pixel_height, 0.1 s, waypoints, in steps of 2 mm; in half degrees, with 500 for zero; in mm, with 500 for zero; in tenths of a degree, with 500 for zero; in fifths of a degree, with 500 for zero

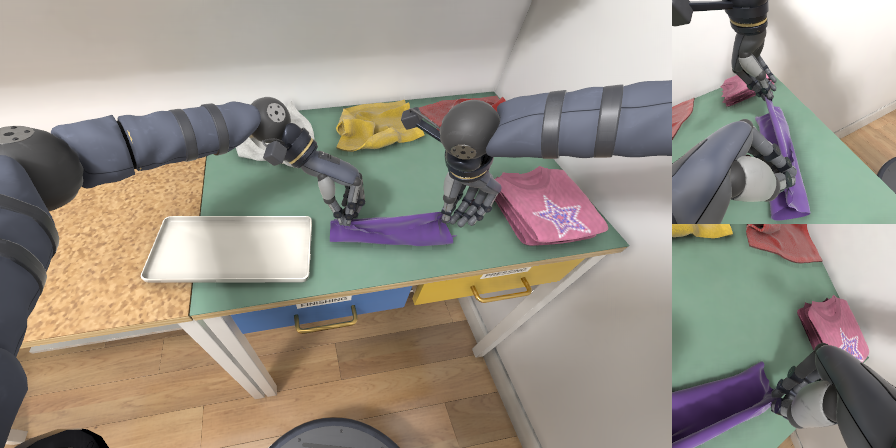R 213 470 391, -13 97 -21, 73 24 64, 0, tips 15 39 125, 20 52 126, 4 48 126, -12 47 122, -27 49 109. L 17 481 390, 13 92 -36, -99 11 -7, 0, tips 14 -43 125, 20 -50 125, 4 -52 127, -13 -47 122, -27 -49 109. Base. Head 5 52. Camera 1345, 0 79 62, 100 0 0

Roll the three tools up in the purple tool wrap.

R447211436494502502500t502524490i499485494m500493496r500500500l500500500 L343215431496500499500t503478491i499512495m501509496r500500500l500500500 B499500500 E497498
